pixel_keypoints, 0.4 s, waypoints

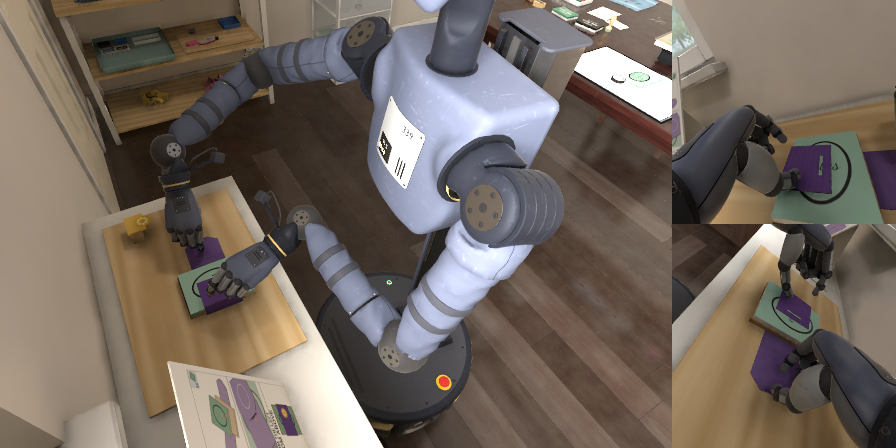R -325 41 998, -3 67 75, 32 71 -62, 8, tips 15 31 124, 15 66 126, 7 44 74, -9 41 66, -21 39 60. L -239 133 878, -57 64 51, 50 -21 84, 25, tips 15 -19 124, 15 -74 125, 6 -43 75, -10 -40 67, -21 -39 60. Base. Camera 821, 3 -65 -76

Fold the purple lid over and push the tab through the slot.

R351465512362515506364524510t501501500i500496499m500500500r500500500l500500500 L413543503395589506377601499t497507501i500500500m500500500r500500499l500500499
